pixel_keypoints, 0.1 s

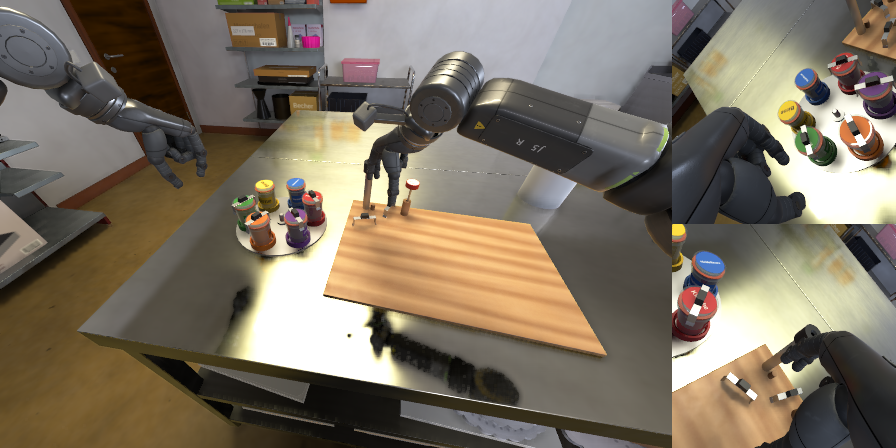R 99 -81 501, -1 76 65, -24 -63 74, 88, tips 16 -3 124, 23 99 126, 6 99 125, -10 40 66, -21 40 59. L -274 -90 438, 0 76 64, -49 56 -67, 17, tips 14 -24 125, 15 -70 125, 6 -43 74, -10 -41 66, -21 -39 60. Base. Head 0 30. Camera 414, 0 -76 -65

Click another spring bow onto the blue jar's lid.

R550336533549438545536410512t499513500i500489500m500488500r500500499l499500500 L322321501t500500500i500500500m500500500r500500499l499500500 B500500500 E500499
